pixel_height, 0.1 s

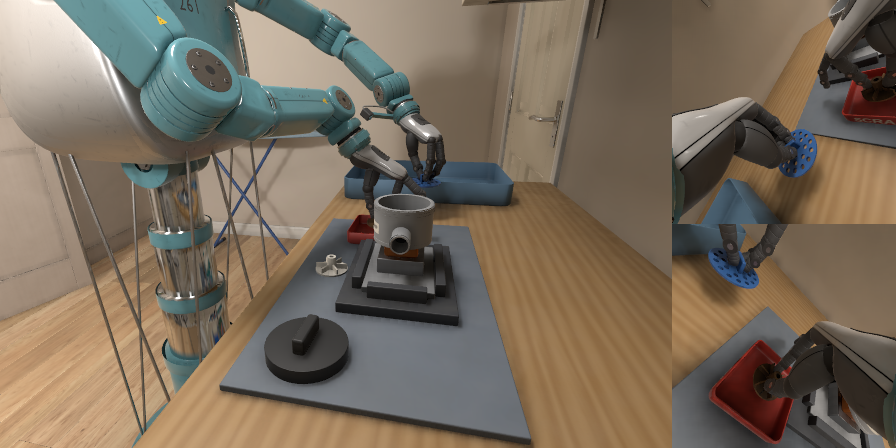R 95 238 689, 0 100 0, 98 0 -22, 50, tips 18 24 125, 17 51 125, 5 127 121. L 198 193 820, 7 99 -9, -62 11 77, 0, tips 16 -39 124, 22 -54 125, 4 -54 125. Base. Camera 298, -1 35 94, 100 2 0

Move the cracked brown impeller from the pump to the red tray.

R384219044500501500497t500502500i500498499 L424174105500500500499t502481492i499512495m500508496 B500500500
